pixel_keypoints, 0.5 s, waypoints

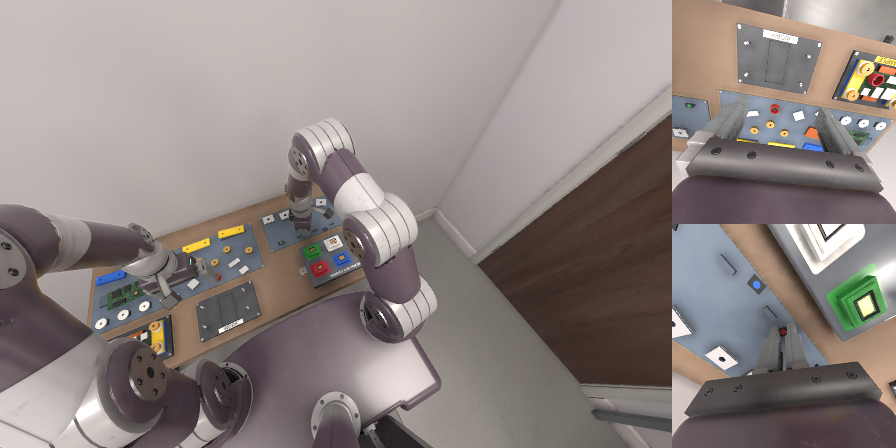R -107 23 841, 0 55 84, -4 84 -55, 11. L -366 160 587, 0 55 84, -90 36 -24, 94. Base. Camera 743, 0 -55 -84

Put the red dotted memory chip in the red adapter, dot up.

R474508355476533370478541377 L327565499 B500500500
